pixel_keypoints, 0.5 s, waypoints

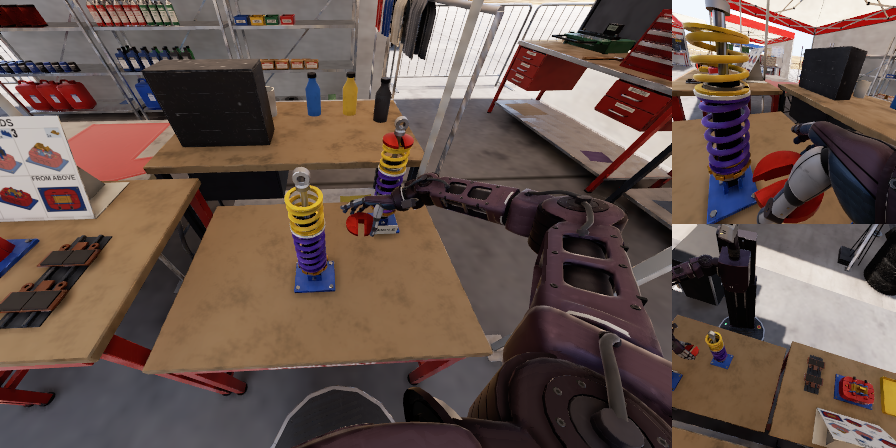R 69 -1 636, -47 80 37, -72 -59 36, 81, tips 9 -4 105, 20 110 92, 3 104 102, -16 88 100, -31 77 91. Base. Head -17 48. Camera 1374, 0 -67 -74

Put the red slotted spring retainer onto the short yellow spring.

R524379421515457427488430422t492526501i500502498m500499500r502488502l504491503 B500500500
